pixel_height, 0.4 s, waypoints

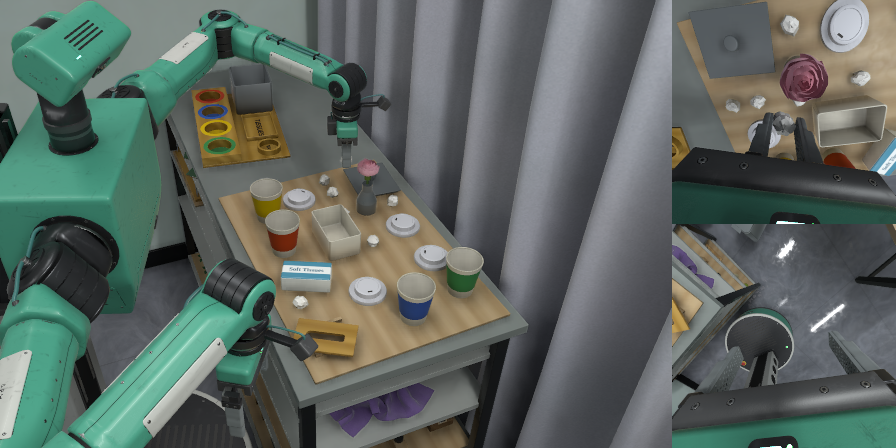R -121 820 620, -1 100 0, -19 0 -98, 110. L 32 919 1399, 1 100 3, 4 3 -100, 27. Base. Camera 1080, 0 63 78, 100 -1 0

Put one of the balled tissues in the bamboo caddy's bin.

R249393259 L319129156502500500491 B500500500
